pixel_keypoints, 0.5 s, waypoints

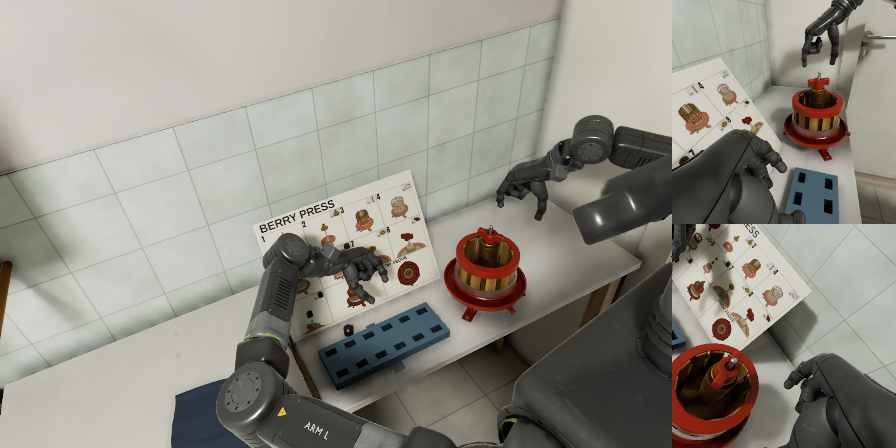R 413 -35 1033, 10 78 62, -75 -35 56, 48, tips 15 4 124, 15 90 126, 6 44 74, -10 40 66, -21 39 60. L 87 135 975, 61 74 28, -52 65 -56, 29, tips 15 -17 124, 15 -77 126, 7 -44 74, -10 -40 66, -21 -39 59. Base. Camera 883, -10 -78 -62

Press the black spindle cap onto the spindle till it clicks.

R725380543731454541698440541t500500500i501500500m500500500r500500499l500500500 L499542515515615536528599522t500496500i499504500m500500500r500500500l500500500 B500500500
